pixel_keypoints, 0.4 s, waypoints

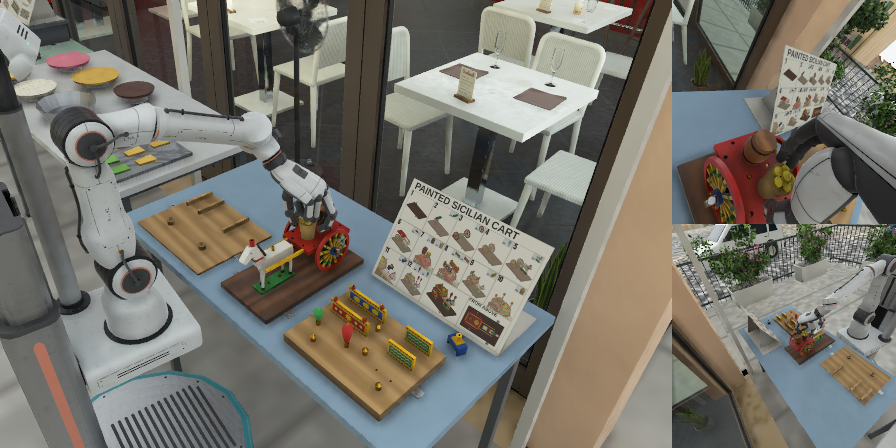R -77 -7 1544, -3 81 58, 96 17 -20, 59, tips 21 26 177, 33 106 178, 9 106 178, -14 56 91, -30 56 83. Base. Camera 1048, 3 -81 -59

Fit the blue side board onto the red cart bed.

R471401469459456470484463471t500500500i500500500m500500500r500501502l501500501
